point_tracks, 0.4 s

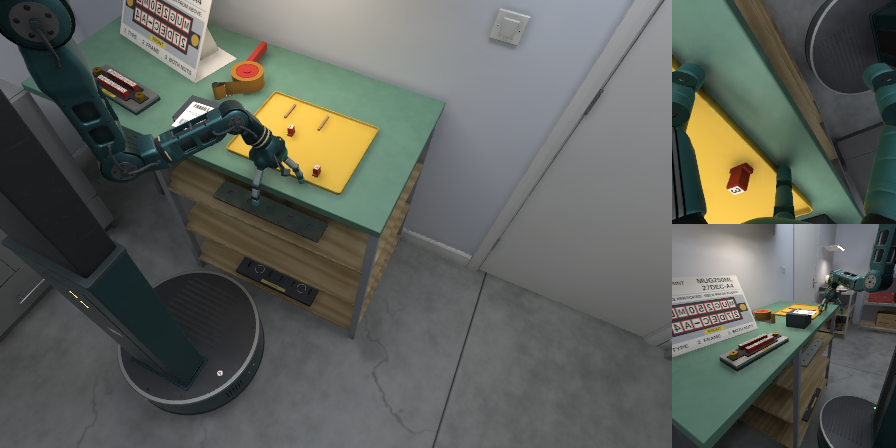R -182 -122 1185, -5 57 82, -100 4 -9, 148, tips 0 -84 153, 73 42 152, -72 42 153. Base. Camera 1836, 5 -56 -82
0: (266.9, 149.2, 1.086)
1: (300.3, 178.6, 1.192)
2: (240.2, 180.4, 1.178)
3: (0.000, -0.084, 0.153)
4: (0.073, 0.042, 0.152)
5: (-0.072, 0.042, 0.153)
base: (0.000, 0.000, 0.000)

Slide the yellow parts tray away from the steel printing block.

0: (281.0, 131.2, 1.124)
1: (312.2, 161.1, 1.230)
2: (254.1, 162.7, 1.215)
5: (-0.073, 0.043, 0.152)
